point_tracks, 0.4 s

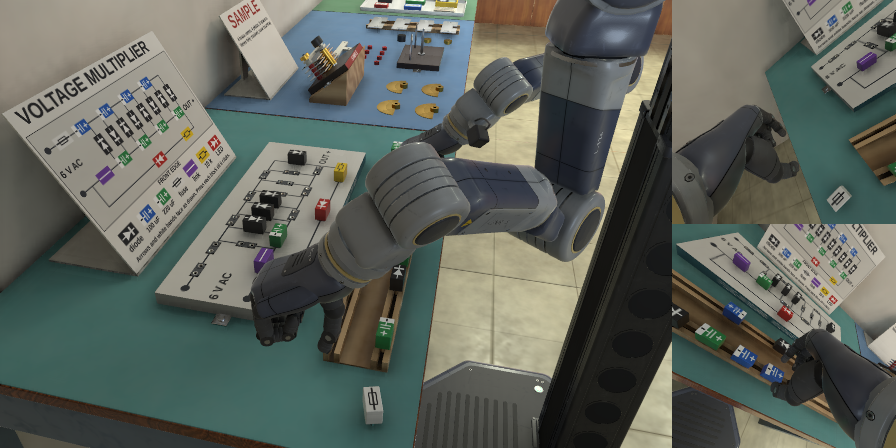R 138 -46 979, -1 82 57, -97 -14 19, 21, tips 15 22 124, 15 72 125, 6 43 74, -10 40 66, -21 39 59. L -42 123 610, -1 82 57, 97 14 -19, 29, tips 15 -16 125, 15 -77 125, 7 -44 74, -10 -40 66, -21 -39 59. Base. Camera 583, 0 -82 -57
0: (420.6, 134.3, 0.911)
1: (425.8, 198.5, 0.975)
2: (402.4, 195.4, 0.983)
3: (0.015, 0.022, 0.124)
4: (0.015, 0.072, 0.125)
5: (0.006, 0.043, 0.074)
6: (-0.010, 0.040, 0.066)
7: (-0.021, 0.039, 0.059)
10: (292.1, 248.0, 0.541)
11: (317.7, 339.6, 0.605)
12: (274.6, 331.6, 0.615)
13: (0.015, -0.016, 0.125)
14: (0.015, -0.077, 0.125)
15: (0.007, -0.044, 0.074)
16: (-0.010, -0.040, 0.066)
17: (-0.021, -0.039, 0.059)
base: (0.000, 0.000, 0.000)

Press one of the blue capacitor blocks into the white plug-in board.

0: (419.7, 134.9, 0.910)
1: (425.3, 199.0, 0.974)
2: (401.8, 196.0, 0.982)
3: (0.015, 0.021, 0.124)
7: (-0.021, 0.039, 0.060)
10: (292.2, 248.1, 0.541)
11: (317.9, 339.6, 0.605)
12: (274.8, 331.7, 0.614)
14: (0.015, -0.078, 0.125)
15: (0.007, -0.044, 0.075)
16: (-0.010, -0.040, 0.065)
